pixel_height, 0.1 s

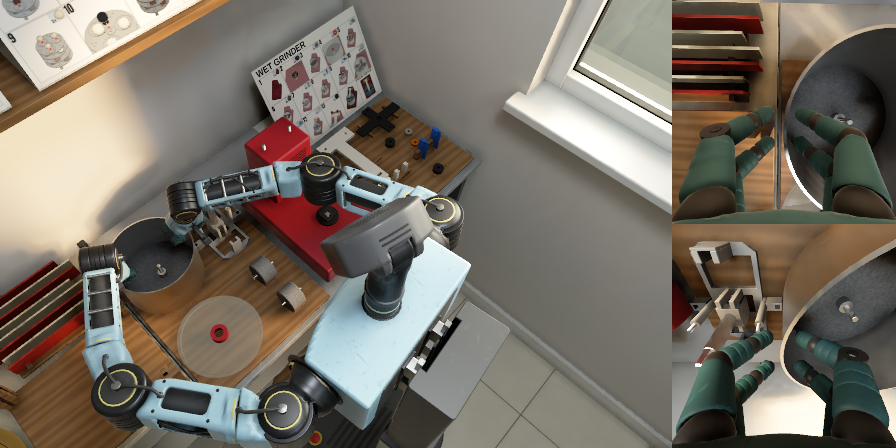R -377 1161 693, -24 94 24, -69 1 -72, 21, tips 19 -18 131, 19 19 130, -19 19 131, -19 -19 130. L -525 1161 543, -25 94 23, 69 0 72, 21, tips 19 19 130, 19 -18 130, -19 -18 130, -19 18 130. Base. Camera 1311, 1 85 52, 100 -1 0

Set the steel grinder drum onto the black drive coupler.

R185230137500500500494t500500500i500498500m500497499r500502500 L115283136500500500492t500495499i500507498m500507498r500493498 B500500500
